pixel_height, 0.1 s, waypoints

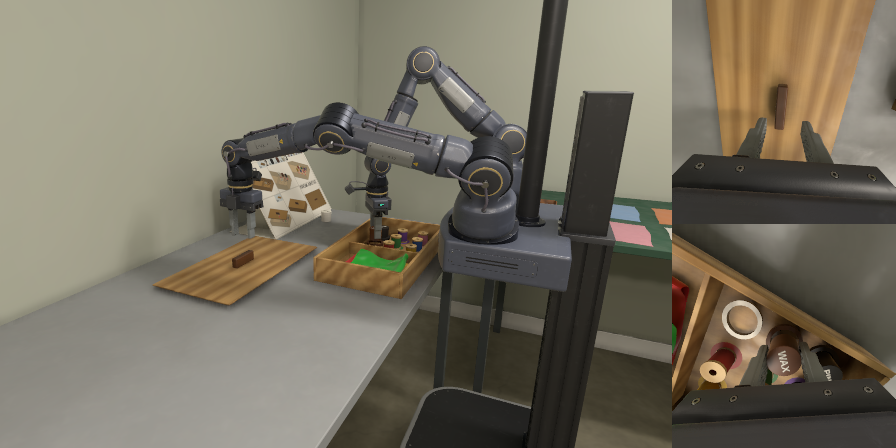R 129 462 1386, 0 100 0, -16 0 99, 38. L -257 402 1206, 0 100 0, 90 0 -43, 44. Base. Camera 510, 0 30 95, 100 -1 0

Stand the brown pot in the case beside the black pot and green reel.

R374233044501501501494 L242231107 B500500500
